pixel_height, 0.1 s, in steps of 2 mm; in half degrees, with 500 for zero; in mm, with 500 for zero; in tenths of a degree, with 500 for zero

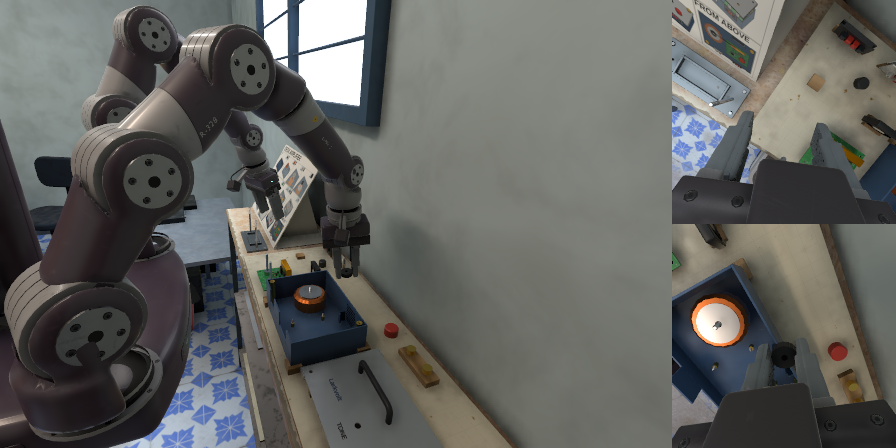R 40 361 629, 9 99 9, 99 -10 11, 25. L -168 328 885, 21 95 23, 73 1 -69, 61. Base. Camera 1336, 2 38 93, 100 -5 0

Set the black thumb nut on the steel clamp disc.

R339267489497455495493 L270210504500500500500
